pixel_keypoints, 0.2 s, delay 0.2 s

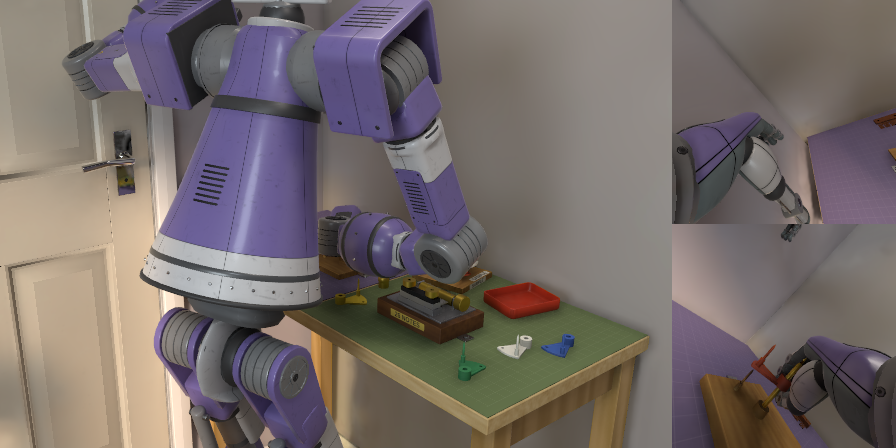R 26 36 1668, 20 52 83, 4 -85 52, 4, tips 13 37 123, 25 59 126, 6 52 125, -10 41 60. L -207 -322 1728, -1 95 32, -55 26 -79, 96, tips 15 12 123, 21 -106 124, 4 -106 125, -13 -107 122. Base. Camera 1420, 1 -95 -32

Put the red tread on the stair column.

R500482500510542495511508505t502478501i498516499m500522499r500499504 L408209500 B500500500
